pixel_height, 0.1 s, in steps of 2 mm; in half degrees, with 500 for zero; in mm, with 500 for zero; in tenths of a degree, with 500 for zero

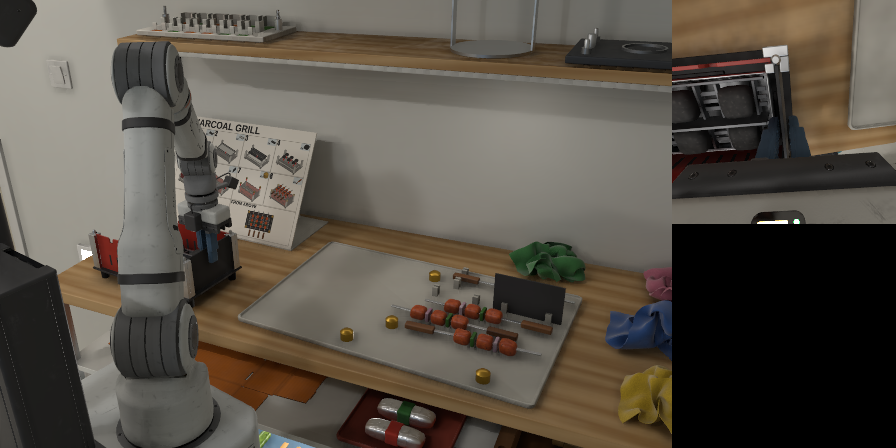R -298 684 1345, 0 100 0, 84 0 -54, 12. Base. Camera 1638, -1 42 91, 100 3 0

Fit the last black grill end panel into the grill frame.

B500500500
